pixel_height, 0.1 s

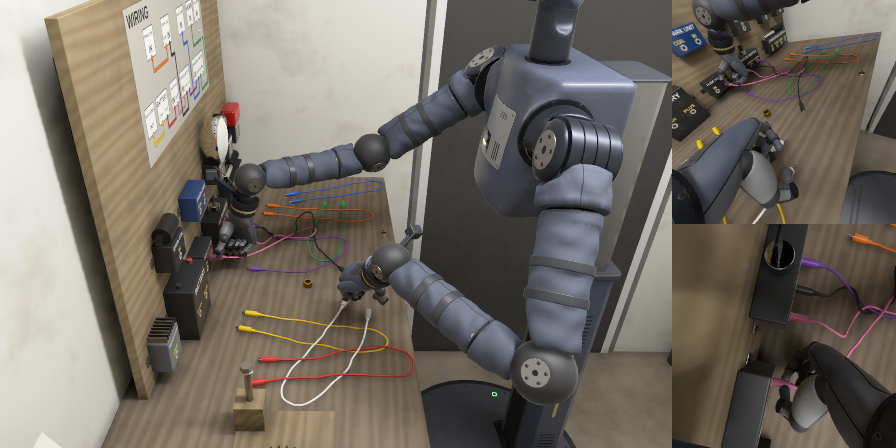R -276 742 1079, -45 67 -59, 15 71 69, 0, tips 15 36 106, 18 56 109, 6 46 63, -10 43 56, -22 42 51. L 78 733 935, 23 94 26, 76 -1 -65, 15, tips 17 -25 107, 17 -68 108, 6 -43 74, -10 -40 66, -21 -39 59. Base. Camera 781, 1 51 86, 100 -1 0

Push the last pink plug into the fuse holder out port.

R218260039500500500500t505520487i505480485m500500500r500499500l501500500 L368295048t501500500i500499500m500500499l500500500 B500500500
